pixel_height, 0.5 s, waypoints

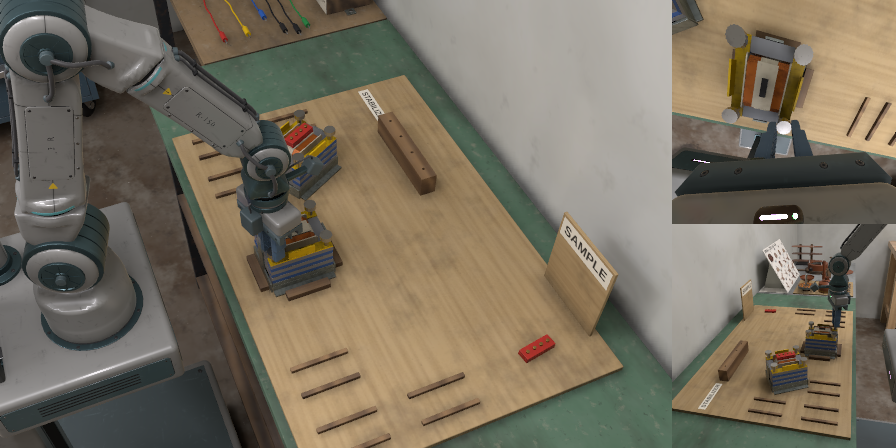R -111 1019 831, 0 100 0, 66 0 -75, 20. Base. Camera 1138, 0 76 66, 100 1 0

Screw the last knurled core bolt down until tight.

R272247120500438500515 B500500500
